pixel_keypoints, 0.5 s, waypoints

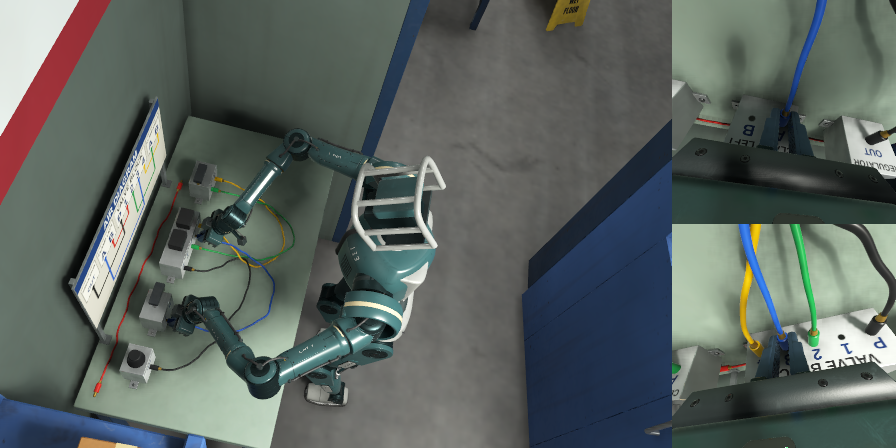R -440 41 2042, -62 29 73, -18 85 -49, 13. L -494 297 1893, -61 29 73, -18 85 -50, 13. Base. Camera 1910, 15 -47 -87

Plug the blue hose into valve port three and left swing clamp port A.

R376498500360510498358518501 L347629499329645501330636497 B500500500
